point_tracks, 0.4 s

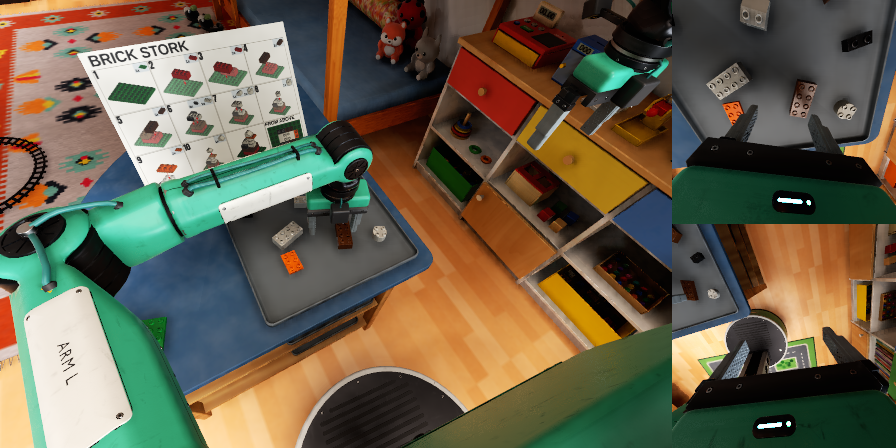R 369 -147 498, -7 56 83, 92 -27 27, 110. L -6 6 643, -8 56 83, 99 -7 14, 76. Base. Camera 607, 8 -56 -83
0: (627.9, 57.3, 0.398)
1: (533.7, 139.9, 0.480)
2: (592.2, 124.4, 0.515)
10: (337.0, 188.4, 0.544)
11: (354.6, 224.3, 0.650)
12: (309.2, 227.5, 0.636)
base: (0.000, 0.000, 0.000)

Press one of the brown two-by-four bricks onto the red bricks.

0: (628.0, 57.2, 0.398)
1: (533.7, 139.9, 0.480)
2: (592.3, 124.4, 0.515)
10: (351.7, 188.0, 0.571)
11: (366.5, 222.1, 0.678)
12: (323.2, 225.0, 0.665)
